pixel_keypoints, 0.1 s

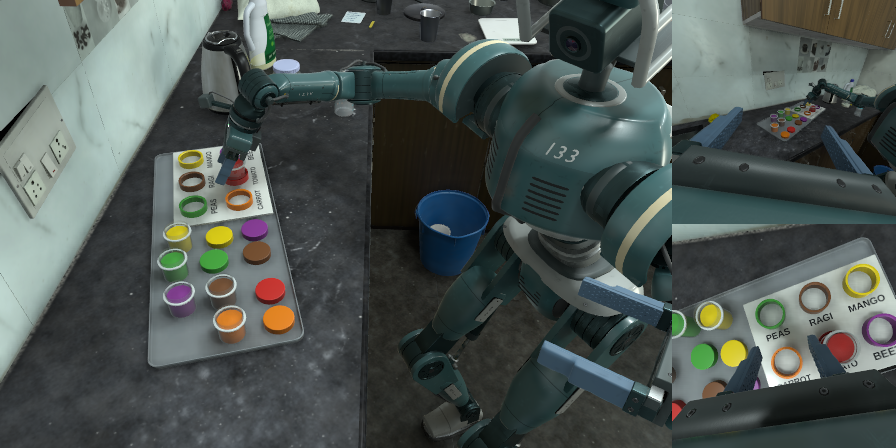R -246 -120 1166, -46 69 57, -10 -67 74, 64. L 227 92 511, -79 -35 50, 61 -40 68, 110. Base. Camera 1652, -1 -74 -67

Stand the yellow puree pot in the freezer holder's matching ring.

R393376470371461469375424471 L870737500756594500714701500 B500500500
